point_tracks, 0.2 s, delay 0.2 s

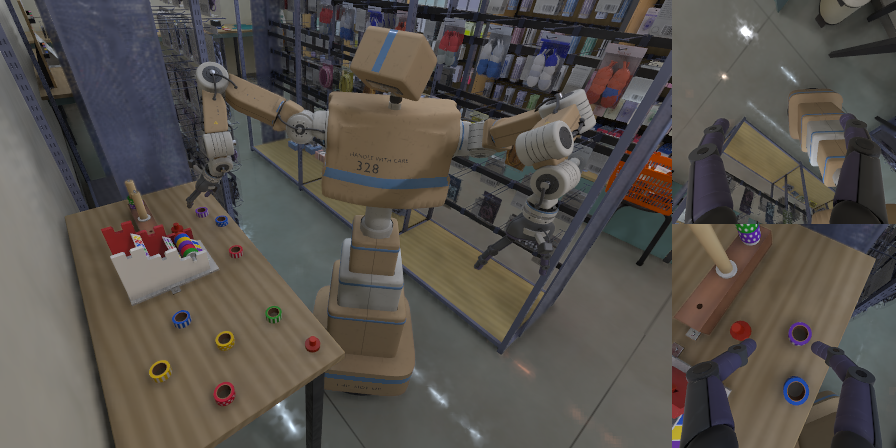R -487 -87 1200, -56 48 68, 45 -52 73, 64, tips 0 -41 146, 0 40 146. L 411 102 792, -4 80 60, -100 -9 4, 126, tips 0 75 146, 0 -74 147. Base. Camera 772, 5 -80 -60
0: (208.1, 179.4, 1.118)
1: (188.9, 204.2, 1.169)
2: (206.5, 193.1, 1.231)
3: (0.000, -0.041, 0.146)
4: (0.000, 0.040, 0.146)
10: (530.6, 225.7, 0.720)
11: (478.9, 263.5, 0.795)
12: (542.3, 269.2, 0.789)
13: (0.000, 0.075, 0.146)
14: (0.000, -0.074, 0.147)
base: (0.000, 0.000, 0.000)

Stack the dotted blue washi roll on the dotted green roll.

0: (223.7, 192.0, 1.120)
1: (206.2, 212.9, 1.189)
2: (227.0, 203.5, 1.241)
4: (0.000, 0.041, 0.146)
10: (530.6, 225.8, 0.720)
11: (478.9, 263.5, 0.795)
12: (542.2, 269.2, 0.790)
